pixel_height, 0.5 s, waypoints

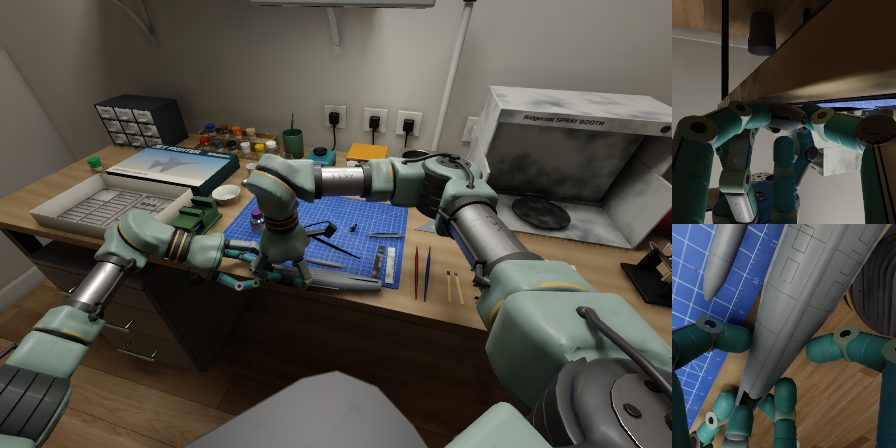R -96 480 399, 0 100 0, -26 0 -97, 41, tips 0 -34 135, 21 14 132, -22 14 131. L -157 469 418, 86 50 13, -38 43 82, 24, tips 0 21 146, 18 -10 146, -15 -9 145. Camera 494, 0 64 77, 100 0 0

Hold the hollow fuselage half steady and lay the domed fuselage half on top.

R289275018500500500517t500497504i511504506m490505507 L262267025500500500497t500498499i498502499m500500500
